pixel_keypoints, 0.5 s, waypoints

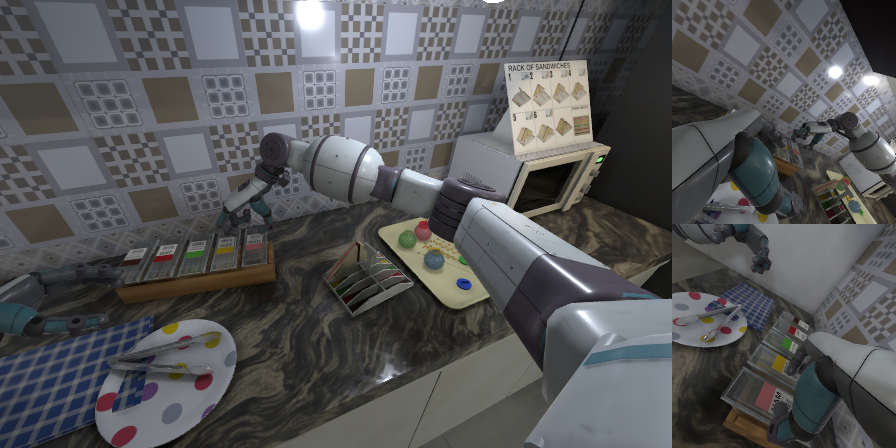R -243 28 760, 1 84 55, -98 12 -17, 31, tips 25 22 134, 25 93 135, 9 55 82. L -398 124 463, 88 4 47, 38 53 -76, 82, tips 21 -6 153, 29 -109 155, 6 -109 154. Base. Head -34 35. Camera 596, 0 -82 -57

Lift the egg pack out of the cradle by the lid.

R377453501396508503380510505t499501500i499500500m500499511 L165617501258644497275576505t500499500i500500500 B500500500
